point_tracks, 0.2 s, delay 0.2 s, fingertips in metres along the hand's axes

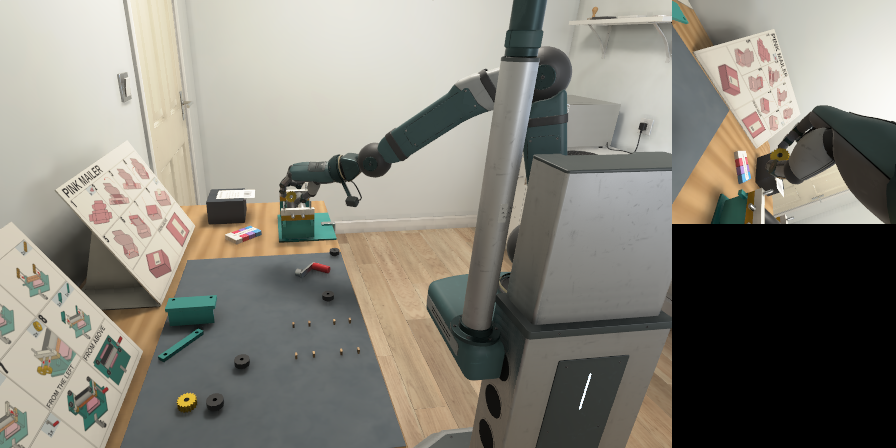R -110 -68 1069, -45 52 72, -88 -41 -25, 10, tips 18 29 124, 15 64 125, 7 45 63. Base. Camera 527, 1 -92 -39
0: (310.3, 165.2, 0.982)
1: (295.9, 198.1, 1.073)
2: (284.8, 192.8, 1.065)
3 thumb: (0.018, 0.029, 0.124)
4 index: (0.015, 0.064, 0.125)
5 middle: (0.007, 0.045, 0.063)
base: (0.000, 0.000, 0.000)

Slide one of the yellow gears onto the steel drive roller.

0: (318.1, 173.6, 1.034)
1: (305.0, 195.5, 1.139)
2: (297.9, 193.0, 1.133)
3 thumb: (0.017, 0.039, 0.122)
4 index: (0.017, 0.054, 0.122)
5 middle: (0.007, 0.045, 0.064)
base: (0.000, 0.000, -0.001)
